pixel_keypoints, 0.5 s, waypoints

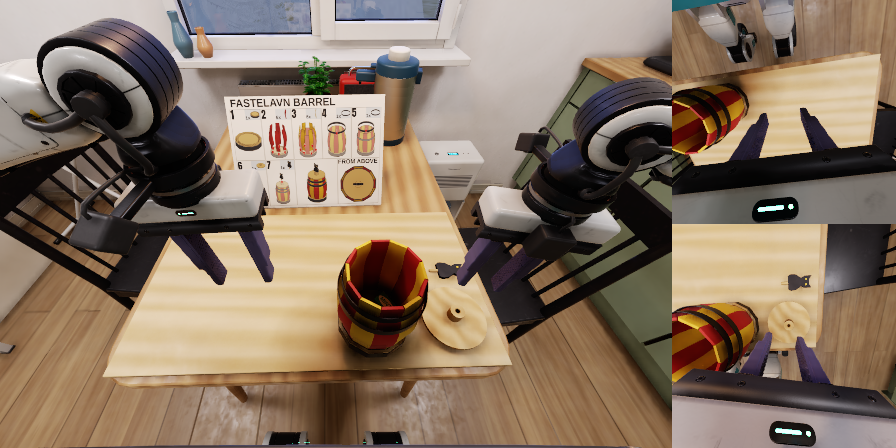R 234 88 406, -4 66 75, 98 16 -8, 44. L -135 71 369, 5 66 75, -100 6 2, 60. Base. Head 0 49. Camera 539, 0 -66 -75

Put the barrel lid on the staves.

R655568702609612664644623658 L359487497366572492421571500 B500500500 E499500
